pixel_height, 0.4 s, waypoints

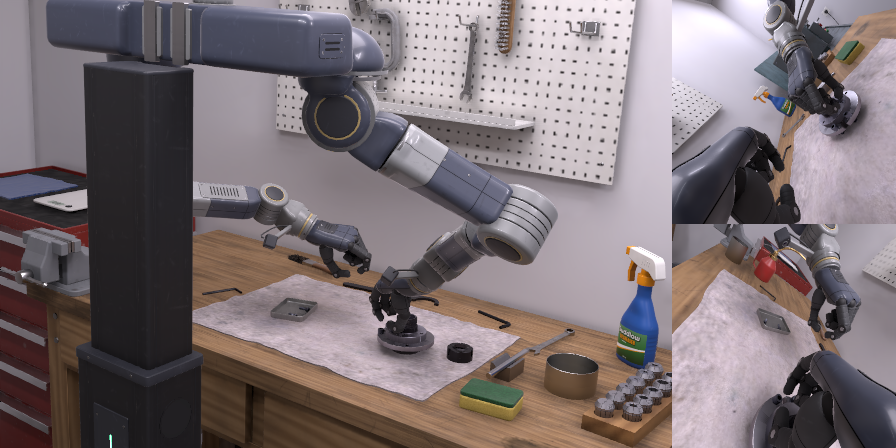R 126 627 1595, -10 98 16, -52 -19 83, 7, tips 18 32 105, 18 64 108, 6 43 74, -10 41 66, -22 39 60. L 69 575 1743, 49 86 13, -81 40 43, 9, tips 18 -30 106, 18 -64 108, 6 -44 74, -10 -40 66, -21 -39 60. Base. Camera 677, 1 26 97, 100 -4 0

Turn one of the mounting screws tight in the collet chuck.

R381324046501499500502t500499502i500500500m500499500r500500500l501499499 L356275101500500500499t500499500i500500500m500501499r500500499l500500500 B500500500
